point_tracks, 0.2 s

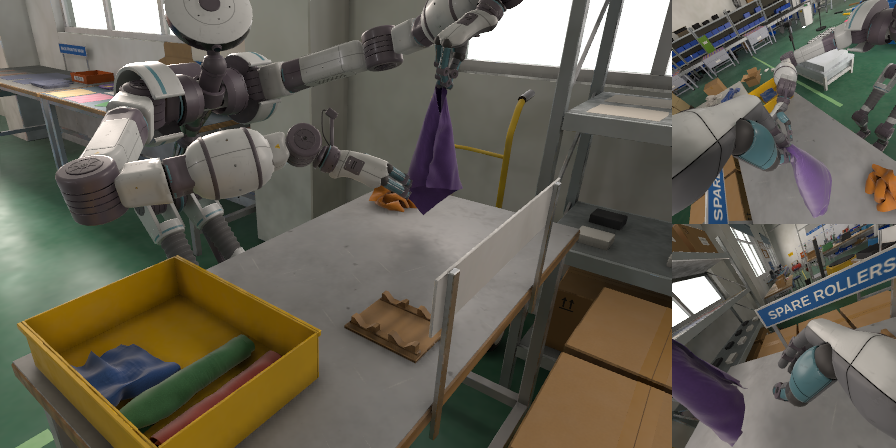R 147 -97 1173, 65 27 71, 62 34 -70, 28, tips 22 33 153, 30 82 154, 6 82 155. L 269 -352 1193, -11 83 55, 81 -25 54, 0, tips 19 -50 153, 29 -64 155, 6 -57 152. Base. Camera 1465, 1 -91 -42
0: (365.9, 165.1, 1.088)
1: (389.0, 180.2, 1.190)
2: (403.2, 185.7, 1.156)
3: (0.022, 0.033, 0.153)
4: (0.030, 0.082, 0.154)
5: (0.006, 0.082, 0.155)
10: (456.2, 28.5, 1.127)
11: (447.0, 79.3, 1.198)
12: (441.5, 80.1, 1.187)
13: (0.019, -0.050, 0.153)
14: (0.029, -0.064, 0.155)
15: (0.006, -0.057, 0.152)
base: (0.000, 0.000, 0.000)

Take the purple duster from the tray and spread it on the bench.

0: (373.2, 166.0, 1.114)
1: (397.9, 180.4, 1.212)
2: (411.2, 186.1, 1.176)
5: (0.006, 0.083, 0.155)
10: (456.3, 28.6, 1.128)
11: (447.1, 79.4, 1.198)
12: (441.5, 80.1, 1.188)
13: (0.025, -0.080, 0.140)
14: (0.028, -0.041, 0.146)
15: (0.007, -0.051, 0.149)
